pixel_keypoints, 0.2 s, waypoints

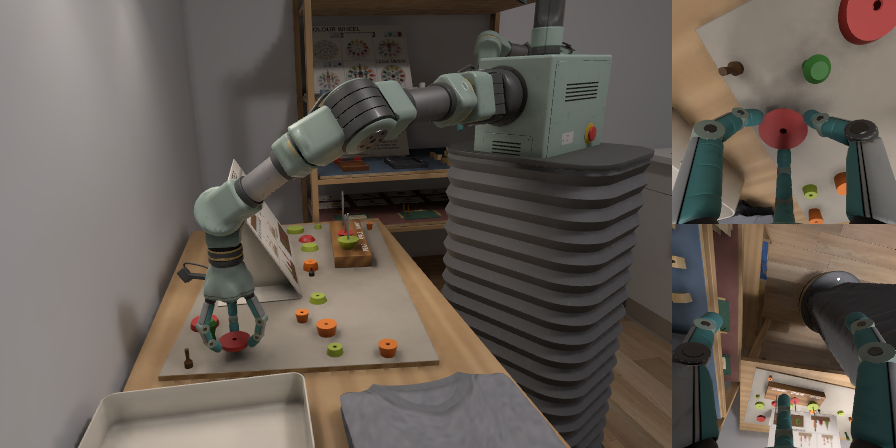R 471 -318 1513, 3 95 31, -19 31 -93, 142, tips 0 -82 147, 71 41 147, -71 41 147. L -187 207 864, 3 95 30, -22 -29 93, 53, tips 0 34 146, 30 -18 146, -30 -17 146. Base. Camera 1306, -3 -95 -30

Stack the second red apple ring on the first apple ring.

R647294500642348500647356500 L391534485397616479398638494t500495499i493504498m507504498 B500500500
